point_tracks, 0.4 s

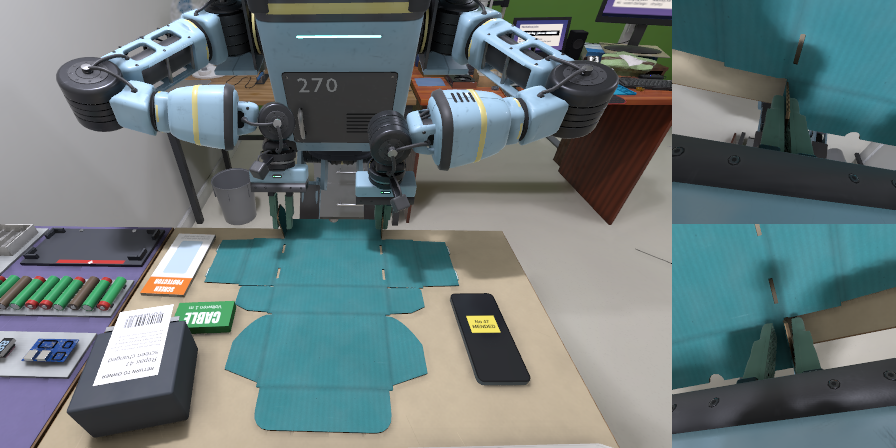R -113 -3 742, 1 93 37, -100 -1 5, 18. L 97 -3 740, 4 68 73, -100 0 5, 3. Base. Camera 1293, -1 -79 -62
0: (278.2, 165.8, 0.697)
1: (290.7, 221.5, 0.741)
2: (273.1, 221.3, 0.743)
10: (384.6, 177.4, 0.652)
11: (375.4, 221.4, 0.741)
12: (386.0, 221.4, 0.739)
base: (0.000, 0.000, 0.000)

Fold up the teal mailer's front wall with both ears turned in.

0: (278.3, 165.6, 0.699)
1: (290.9, 221.3, 0.743)
2: (273.2, 221.0, 0.744)
10: (384.6, 177.3, 0.653)
11: (375.7, 220.8, 0.742)
12: (385.1, 221.0, 0.741)
